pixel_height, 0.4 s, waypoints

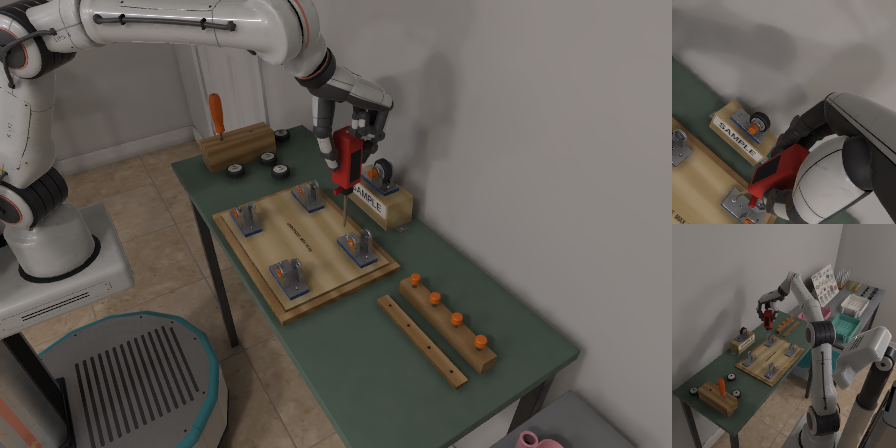R 6 438 751, -1 100 -1, 76 2 65, 36, tips 21 37 177, 34 93 178, 9 94 178, -15 61 80, -31 59 72. Base. Camera 665, -2 62 78, 100 3 0

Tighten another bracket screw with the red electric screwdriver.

R346157221498500495485t501530491i498486496m499484494r500500499l501499500
